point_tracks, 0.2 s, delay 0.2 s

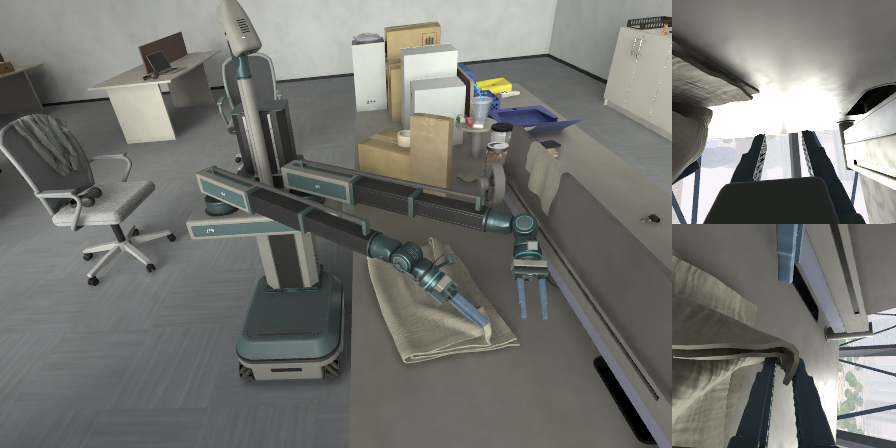R 356 240 992, 72 64 -27, 3 -41 -91, 16. L 492 223 1006, -11 89 -44, 98 2 -20, 36. Camera 848, -10 -84 -53
0: (441.6, 287.2, 1.024)
1: (477.6, 322.0, 1.008)
2: (482.7, 319.3, 0.976)
10: (528.0, 267.2, 1.059)
11: (545.0, 313.2, 1.000)
12: (520.6, 311.7, 1.012)

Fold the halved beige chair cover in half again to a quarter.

0: (436.6, 291.0, 1.010)
1: (473.2, 326.9, 0.989)
2: (477.6, 324.3, 0.957)
10: (528.0, 267.1, 1.058)
11: (545.0, 313.1, 1.000)
12: (520.7, 311.6, 1.011)
